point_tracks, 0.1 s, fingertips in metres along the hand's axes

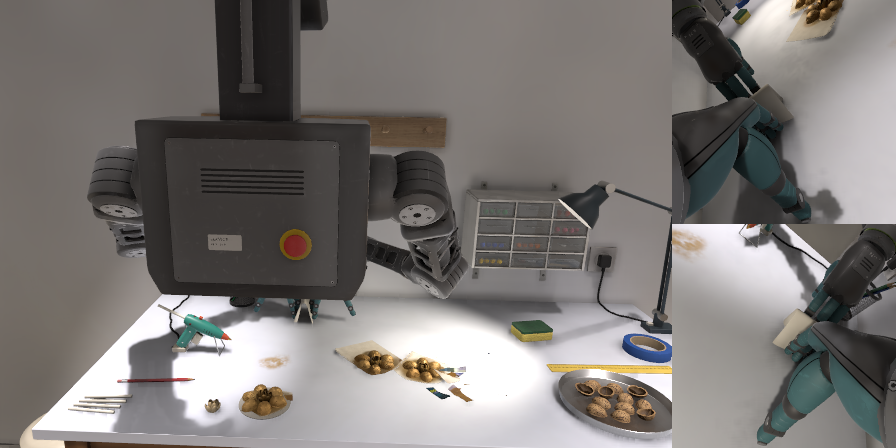R -7 266 1437, 11 96 26, -99 9 9, 96, tips 15 -10 124, 21 106 124, 4 104 126, -13 105 121. L -180 261 1444, -14 95 27, -99 -15 2, 96, tips 15 11 123, 21 -106 124, 4 -102 126, -13 -104 122. Base. Camera 1395, 2 -97 -25
0: (328.2, 274.8, 1.406)
1: (352.0, 311.0, 1.431)
2: (313.4, 313.6, 1.442)
3 thumb: (0.015, -0.010, 0.124)
4 index: (0.021, 0.106, 0.124)
5 middle: (0.004, 0.104, 0.126)
6 ring: (-0.013, 0.105, 0.121)
10: (279.3, 273.2, 1.412)
11: (255.8, 307.2, 1.445)
12: (293.9, 313.3, 1.443)
13 thumb: (0.015, 0.011, 0.123)
14 index: (0.021, -0.106, 0.124)
15 middle: (0.004, -0.102, 0.126)
16 ring: (-0.013, -0.104, 0.122)
base: (0.000, 0.000, 0.000)

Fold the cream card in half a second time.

0: (323.6, 276.2, 1.405)
1: (348.1, 312.2, 1.430)
2: (309.5, 315.4, 1.441)
4 index: (0.021, 0.105, 0.124)
5 middle: (0.004, 0.110, 0.124)
6 ring: (-0.013, 0.105, 0.122)
10: (283.6, 275.0, 1.410)
11: (259.4, 308.8, 1.442)
12: (297.5, 315.4, 1.440)
13 thumb: (0.015, 0.010, 0.124)
14 index: (0.021, -0.105, 0.124)
15 middle: (0.004, -0.110, 0.125)
16 ring: (-0.013, -0.107, 0.121)
